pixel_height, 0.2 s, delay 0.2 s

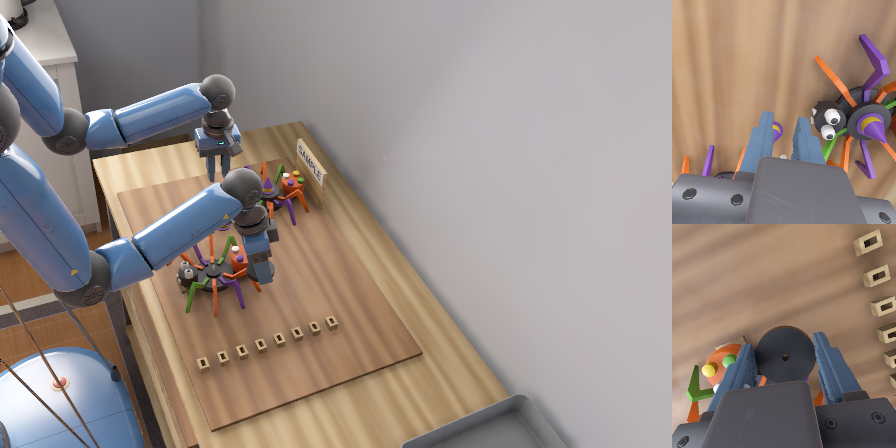R -36 1020 960, 20 98 6, 25 0 -97, 58. L -164 1007 1235, 0 100 0, 93 0 37, 23. Camera 1119, 8 67 73, 99 -12 0

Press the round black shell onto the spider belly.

R218252091500500501490 L217173112
